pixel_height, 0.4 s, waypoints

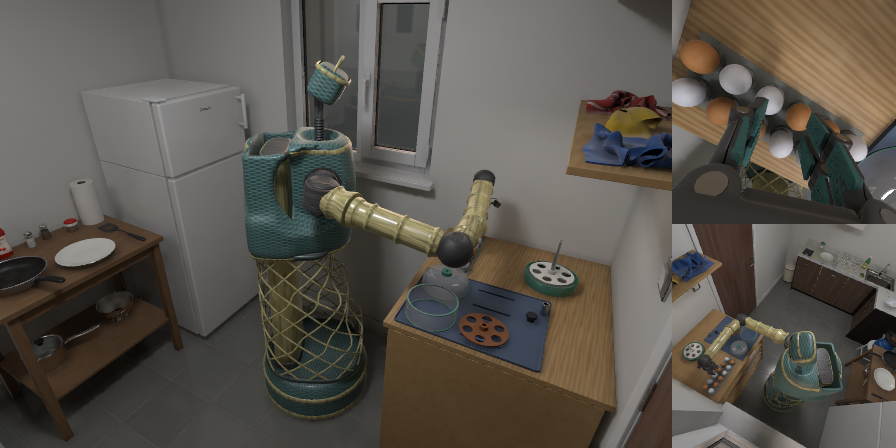R 600 835 1522, 1 100 0, -26 0 -97, 47. Base. Camera 956, 0 47 88, 100 0 0

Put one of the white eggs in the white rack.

R475230118500500501500 B557497433
